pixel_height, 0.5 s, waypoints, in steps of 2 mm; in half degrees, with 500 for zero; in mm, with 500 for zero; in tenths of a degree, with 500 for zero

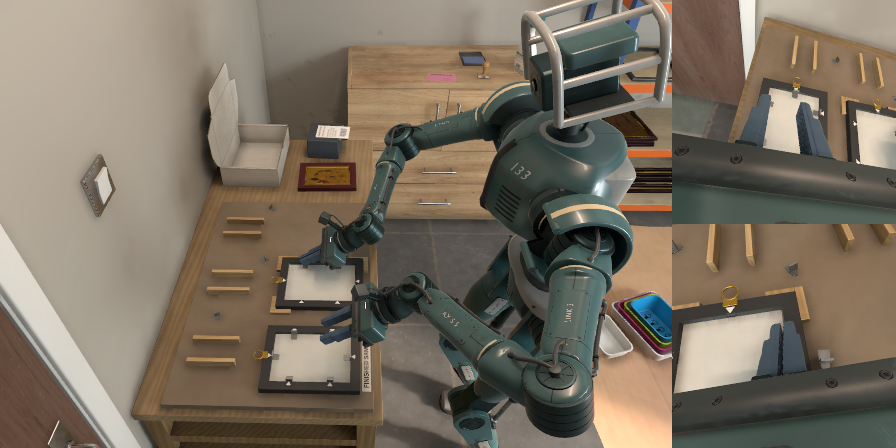R -97 978 934, -79 60 9, 3 -12 99, 2. L -30 833 599, -82 57 3, 3 -1 100, 30. Base. Camera 1870, -1 67 74, 100 2 0

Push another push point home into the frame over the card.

R305258445488501499498 L327328519500500500500 B500500499
